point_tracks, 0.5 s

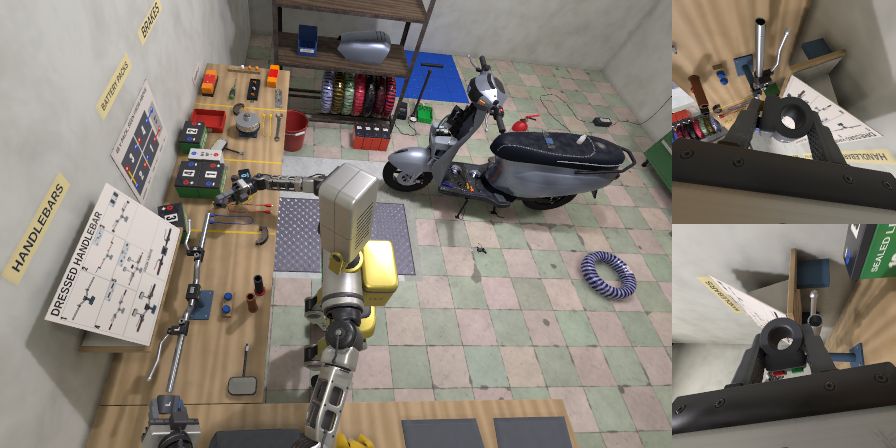R -480 -94 1383, -68 45 -58, -33 52 79, 41. L -423 454 841, -53 -25 81, -73 -34 -59, 53. Base. Camera 1353, 12 -54 -83
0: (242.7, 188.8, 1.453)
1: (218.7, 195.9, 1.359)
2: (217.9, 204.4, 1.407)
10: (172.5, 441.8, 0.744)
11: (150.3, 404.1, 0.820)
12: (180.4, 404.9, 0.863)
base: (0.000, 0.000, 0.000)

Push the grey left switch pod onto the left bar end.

0: (235.2, 189.8, 1.459)
1: (210.2, 202.0, 1.395)
2: (211.0, 205.0, 1.413)
10: (166.0, 441.1, 0.830)
11: (153.7, 407.2, 0.920)
12: (178.1, 407.5, 0.950)
